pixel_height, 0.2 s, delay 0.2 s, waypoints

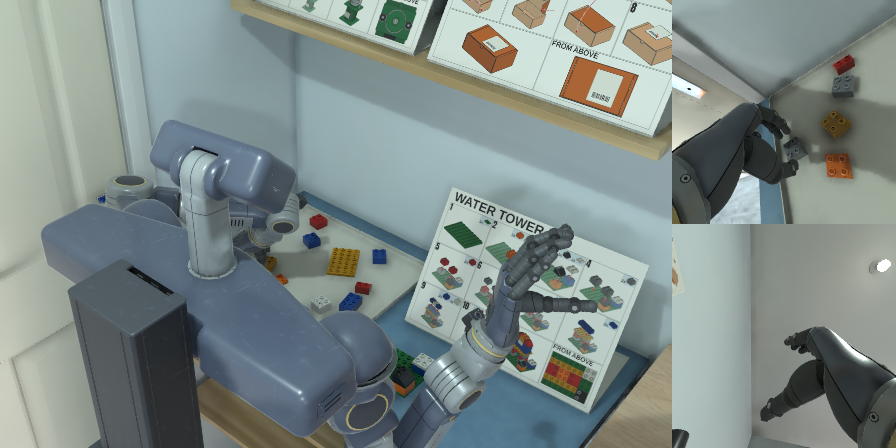R 316 699 883, 91 -42 -7, -40 -90 16, 96, tips 15 -12 123, 21 106 124, 4 106 125, -13 107 122, -28 104 102. L -189 1183 1485, 0 100 0, 85 0 -52, 40, tips 15 -20 124, 24 -75 125, 6 -75 125, -10 -41 66, -22 -39 60. Base. Camera 1229, 0 58 82, 100 -1 0

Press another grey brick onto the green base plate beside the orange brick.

R575270530500500501500t500500500i500500500r500500500 L247277028500500500492t500496500i500504500m500505500r500500500l500500500 B500500500
